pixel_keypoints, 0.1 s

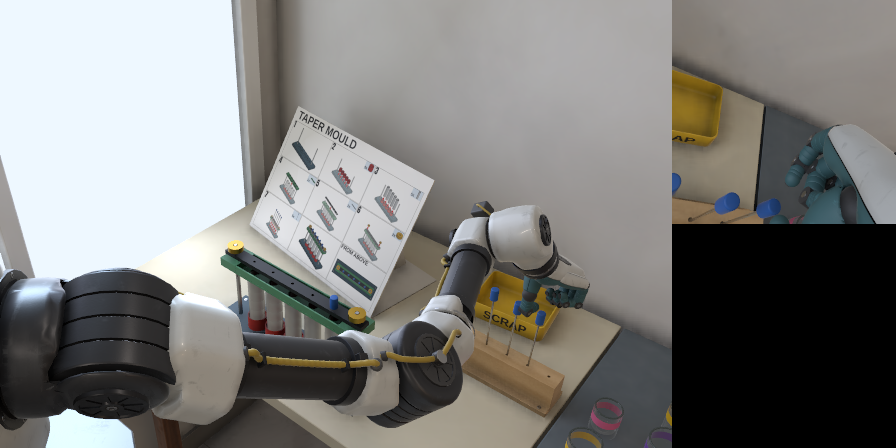R 336 139 1149, -2 83 56, 86 -27 42, 14, tips 17 26 106, 17 68 108, 6 43 74, -10 41 66, -21 39 59. Base. Camera 1729, 1 -83 -56

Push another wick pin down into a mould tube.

R718543503695637502713626504t500500500m500500499l500500500 B500500500
